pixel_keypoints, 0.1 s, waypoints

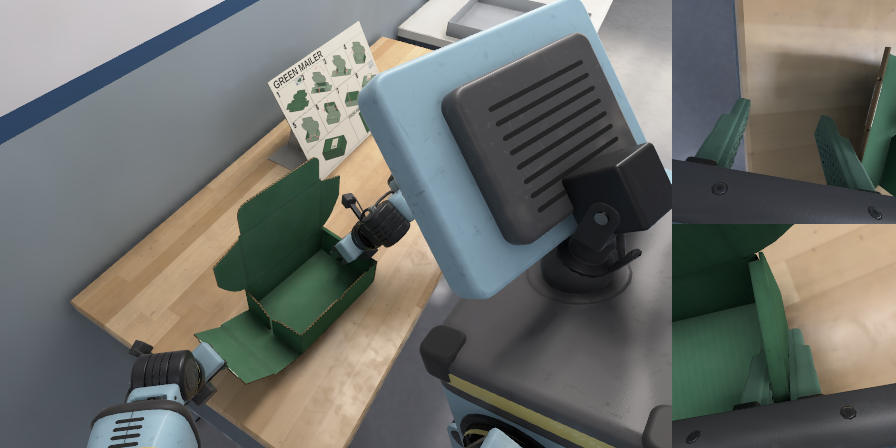R 5 65 1016, -45 31 84, 65 -53 55, 9. L -239 284 793, -1 34 94, 69 -68 26, 56. Base. Camera 834, 0 -66 -75

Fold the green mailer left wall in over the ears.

R525522495498544502503537496 L364691488399672490365722488 B500500500
